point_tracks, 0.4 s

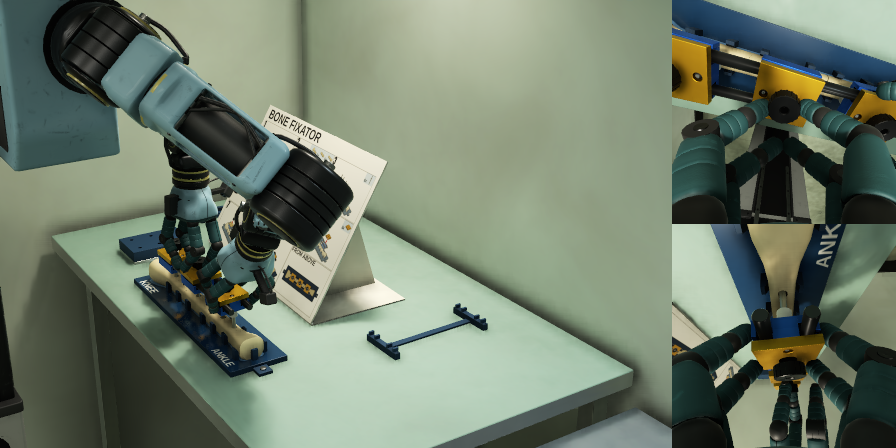R -170 110 1622, -34 57 75, -85 15 -51, 48, tips 18 -31 131, 19 33 131, -19 28 131, -19 -28 130. L -240 63 1677, -5 95 32, 73 25 -63, 20, tips 19 18 131, 19 -18 131, -19 -8 128, -19 7 128. Base. Camera 795, 0 -93 -37
0: (249.7, 250.8, 1.533)
1: (247.7, 288.2, 1.640)
2: (209.3, 296.2, 1.605)
3: (0.018, -0.031, 0.131)
4: (0.019, 0.033, 0.131)
5: (-0.019, 0.028, 0.131)
6: (-0.019, -0.028, 0.130)
10: (189.8, 191.6, 1.639)
11: (197.8, 264.5, 1.665)
12: (182.0, 257.9, 1.690)
13: (0.019, 0.018, 0.131)
14: (0.019, -0.018, 0.131)
15: (-0.019, -0.008, 0.128)
16: (-0.019, 0.007, 0.128)
base: (0.000, 0.000, 0.000)

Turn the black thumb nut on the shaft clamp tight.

0: (249.7, 251.0, 1.533)
1: (244.0, 289.3, 1.636)
2: (213.7, 295.6, 1.609)
3: (0.018, -0.029, 0.131)
4: (0.019, 0.027, 0.130)
5: (-0.019, 0.030, 0.131)
6: (-0.019, -0.027, 0.131)
10: (190.8, 189.8, 1.648)
11: (186.2, 259.8, 1.683)
12: (191.9, 253.8, 1.706)
13: (0.019, 0.013, 0.129)
14: (0.019, -0.011, 0.129)
15: (-0.019, -0.013, 0.129)
16: (-0.019, 0.011, 0.129)
